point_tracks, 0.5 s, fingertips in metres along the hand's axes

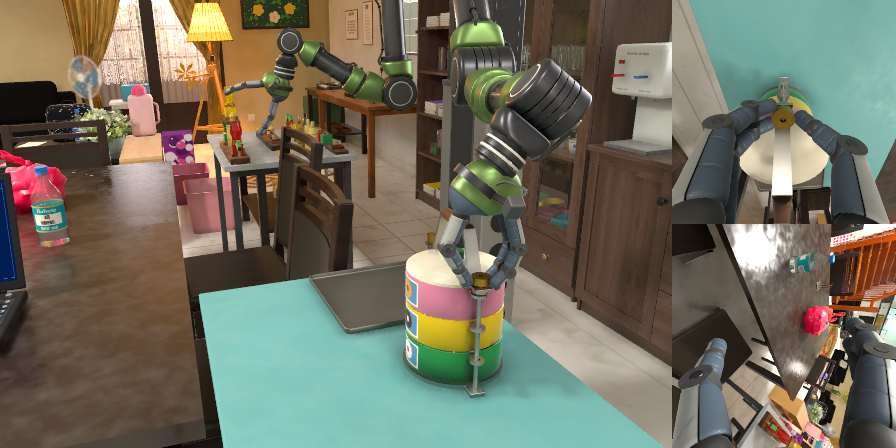R -262 -328 1666, -78 60 14, -62 -73 -29, 126, tips 0 -75 146, 12 74 147, -12 74 147. L 191 67 754, 3 95 31, -99 6 -9, 19, tips 0 20 146, 12 -16 147, -12 -16 148. Base. Camera 1288, -3 -95 -31
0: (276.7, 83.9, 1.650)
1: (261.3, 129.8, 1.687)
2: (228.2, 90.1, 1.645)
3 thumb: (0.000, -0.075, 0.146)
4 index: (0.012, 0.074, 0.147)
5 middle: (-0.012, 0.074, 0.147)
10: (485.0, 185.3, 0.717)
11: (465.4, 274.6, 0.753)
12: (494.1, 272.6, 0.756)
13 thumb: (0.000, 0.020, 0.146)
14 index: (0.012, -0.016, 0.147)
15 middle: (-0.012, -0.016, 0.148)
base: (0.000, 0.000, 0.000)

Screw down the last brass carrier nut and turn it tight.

0: (276.8, 83.9, 1.650)
1: (261.4, 129.8, 1.687)
2: (228.2, 90.1, 1.645)
10: (485.1, 185.5, 0.717)
11: (472.6, 274.3, 0.753)
12: (487.4, 273.3, 0.755)
13 thumb: (0.000, -0.007, 0.133)
14 index: (0.012, 0.002, 0.139)
15 middle: (-0.012, 0.004, 0.138)
